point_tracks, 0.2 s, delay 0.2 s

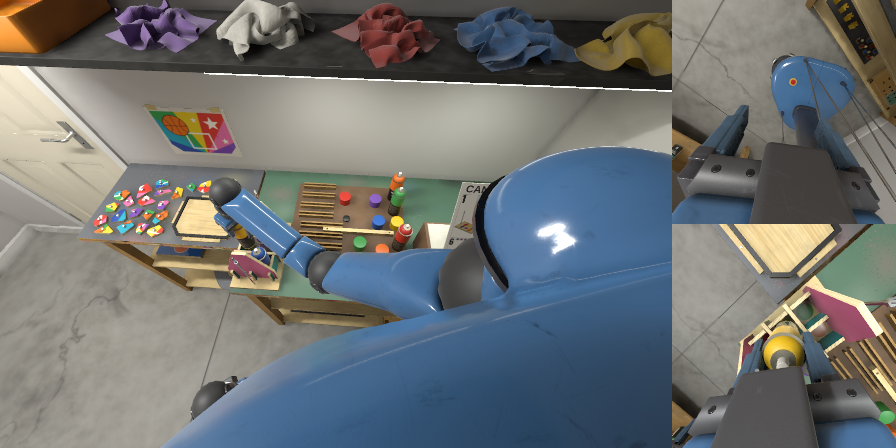R -323 7 798, -23 38 90, 56 -70 44, 51. L -261 494 701, 0 53 85, 86 -43 27, 94. Base. Head -28 58. Camera 1741, 0 -53 -85
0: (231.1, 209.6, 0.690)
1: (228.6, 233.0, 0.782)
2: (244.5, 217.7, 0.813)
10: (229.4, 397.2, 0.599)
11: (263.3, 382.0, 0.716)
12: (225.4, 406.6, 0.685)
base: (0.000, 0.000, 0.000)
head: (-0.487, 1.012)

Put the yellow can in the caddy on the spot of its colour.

0: (232.2, 211.5, 0.699)
1: (230.7, 233.3, 0.793)
2: (244.2, 220.2, 0.820)
10: (229.6, 397.2, 0.599)
11: (263.4, 382.0, 0.716)
12: (225.5, 406.6, 0.685)
head: (-0.489, 1.011)
